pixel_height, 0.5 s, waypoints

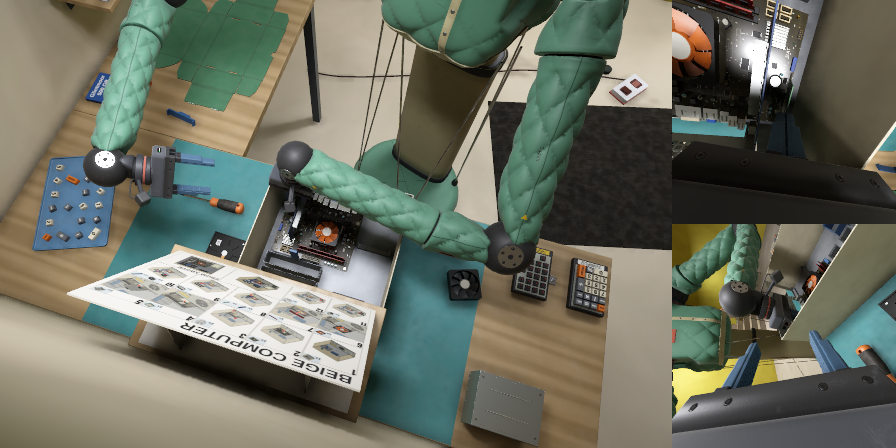R -311 880 460, 92 39 8, -30 80 -51, 69. L -134 1043 486, -17 99 4, -94 -17 30, 0. Base. Camera 1138, -1 93 36, 100 1 0

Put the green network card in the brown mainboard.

R206176259 L290195093500500500499
